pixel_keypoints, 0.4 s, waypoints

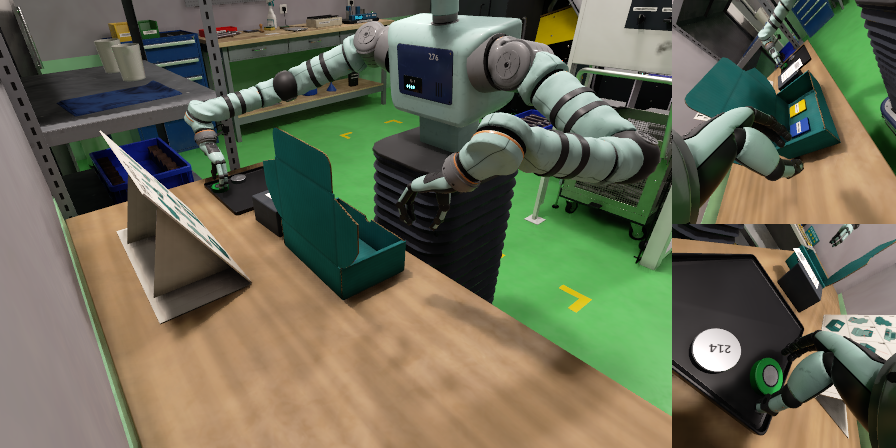R -354 -131 1254, -7 89 45, 56 41 -72, 70, tips 13 -2 105, 18 81 106, 3 80 105. L 157 -6 751, -3 83 56, 85 32 -43, 30, tips 12 -18 104, 18 -60 105, 3 -60 105. Base. Camera 1355, -4 -85 -52

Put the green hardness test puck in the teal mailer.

R381384508380436503388449511t500508500i500496499m500492500 L595403501600501498571486502t500500500i500500500 B500499500
